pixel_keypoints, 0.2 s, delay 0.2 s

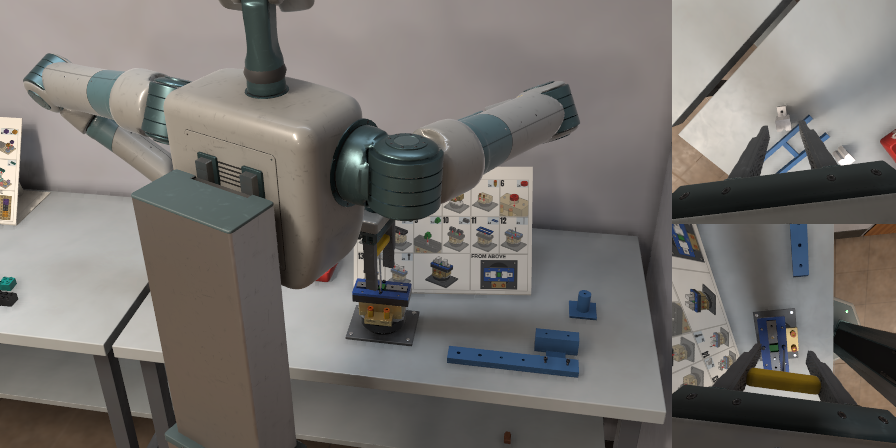R 95 105 1754, 5 85 52, -44 48 -76, 79. L -328 129 1941, 5 85 52, 74 -38 56, 52. Base. Camera 2019, -4 -85 -52

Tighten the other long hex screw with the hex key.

R542502501563570481523576522 L355516500 B500500500
